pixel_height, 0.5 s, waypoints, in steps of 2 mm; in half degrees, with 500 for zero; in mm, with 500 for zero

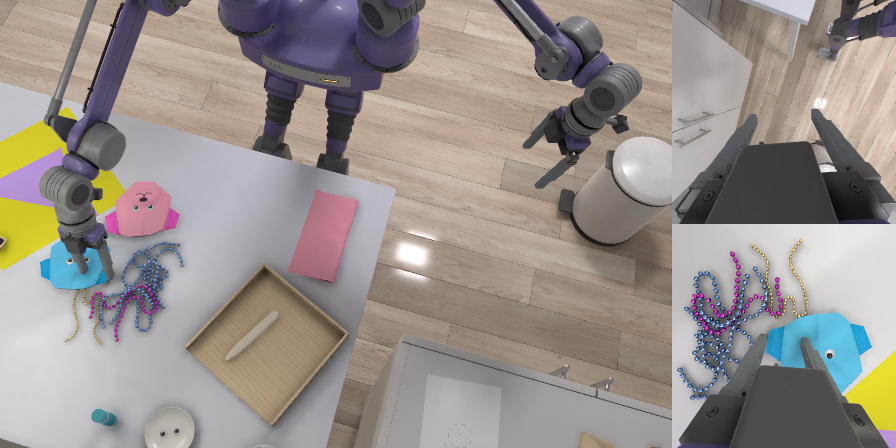R -460 1238 429, -1 94 -35, -97 7 22, 50. L 440 1026 594, -20 98 -3, -14 0 99, 80. Camera 2009, 4 91 40, 100 -4 0

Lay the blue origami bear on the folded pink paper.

R095270385497500488507 L534163491
